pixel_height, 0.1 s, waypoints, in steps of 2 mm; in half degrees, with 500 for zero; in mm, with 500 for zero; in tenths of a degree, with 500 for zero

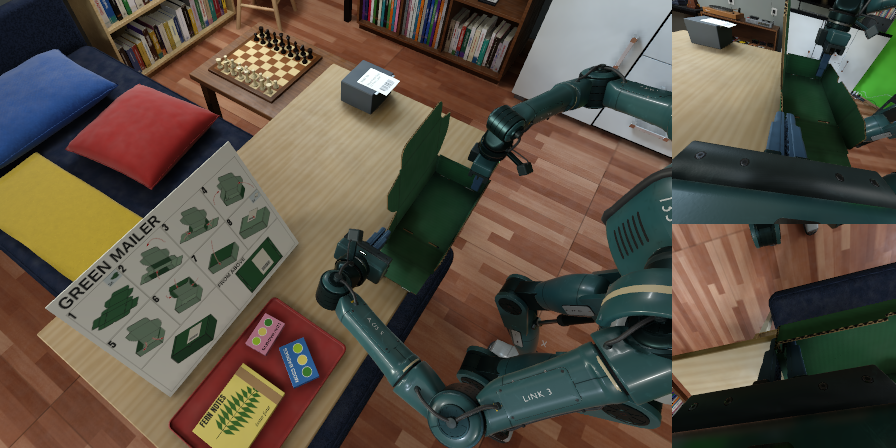R 364 852 658, 0 100 0, -57 0 -82, 9. L 110 815 484, 54 32 78, 82 3 -57, 2. Base. Camera 1704, 0 85 53, 100 0 0

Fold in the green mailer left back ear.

R476183425500500501491 L377233440488505508498 B500500500
